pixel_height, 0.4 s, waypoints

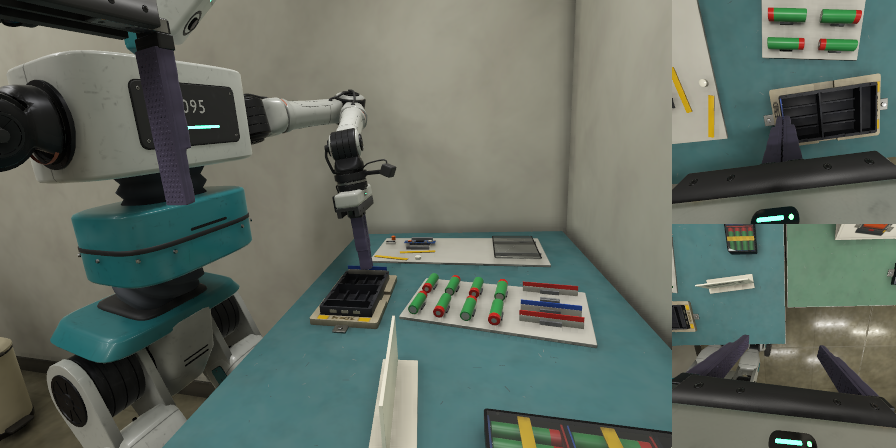R -166 31 247, 0 100 0, -46 0 -89, 128. L 38 280 786, 8 100 -3, -31 0 -95, 1. Base. Camera 329, -2 23 97, 99 10 0

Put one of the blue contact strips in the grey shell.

R093207297 L365265042500500498499 B500500500
